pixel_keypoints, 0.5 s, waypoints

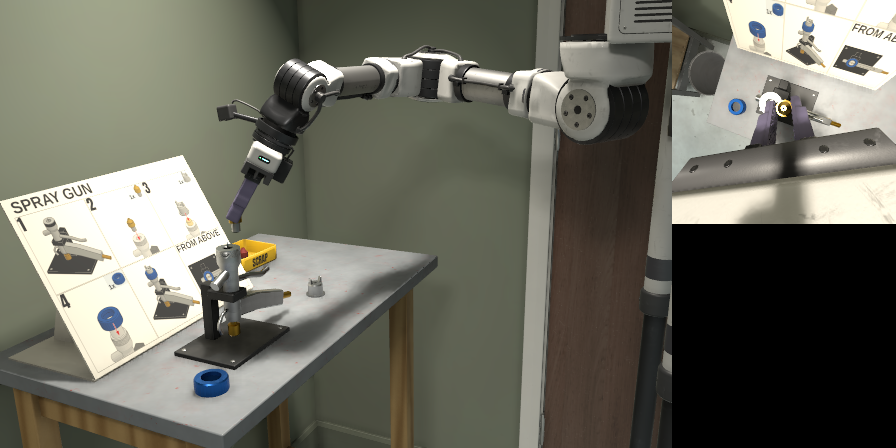R -159 -20 1088, -47 85 22, -5 -27 96, 20. Base. Camera 1284, -3 -96 -26

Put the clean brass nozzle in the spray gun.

R425386477390489486392484469 B500500500
